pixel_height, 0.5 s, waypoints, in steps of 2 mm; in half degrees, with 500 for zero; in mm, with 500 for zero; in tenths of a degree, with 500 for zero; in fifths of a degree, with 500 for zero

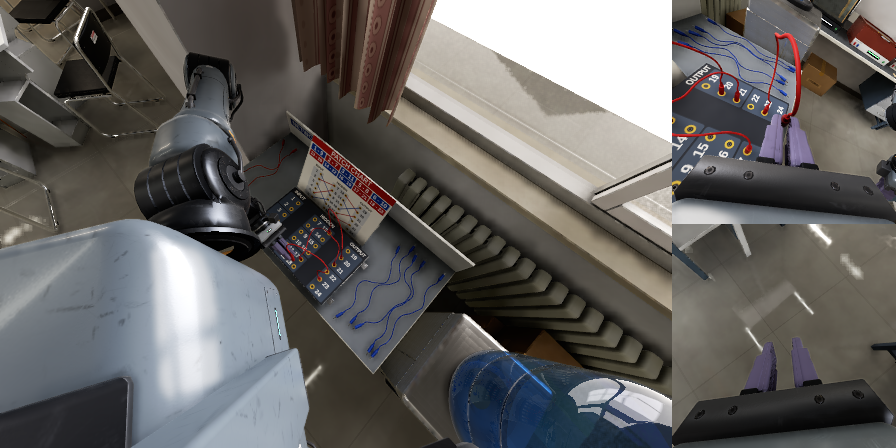R -431 926 -144, -51 86 -9, -29 -7 96, 24. L -161 754 181, 62 49 -61, -57 -24 -78, 10. Base. Head 74 69. Camera 1746, 0 93 36, 100 0 0

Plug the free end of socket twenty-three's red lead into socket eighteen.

R216353410 L287260457544493516490 B500500500
